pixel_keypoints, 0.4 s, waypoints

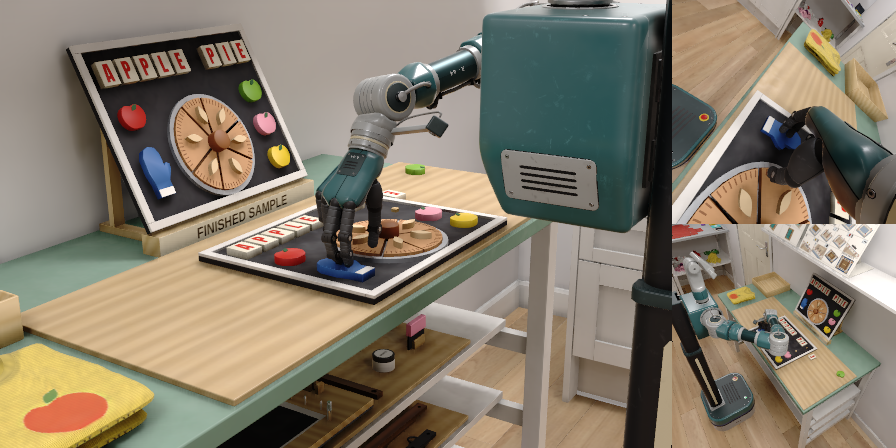R 32 34 1302, 6 93 35, -59 32 -74, 57, tips 15 11 124, 24 83 125, 6 83 125, -10 41 66, -21 39 59. Base. Camera 480, -2 -95 -30

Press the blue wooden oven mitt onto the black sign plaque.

R510424490526536487493558481t500500500i500500500m500500500l500499501 B500500500
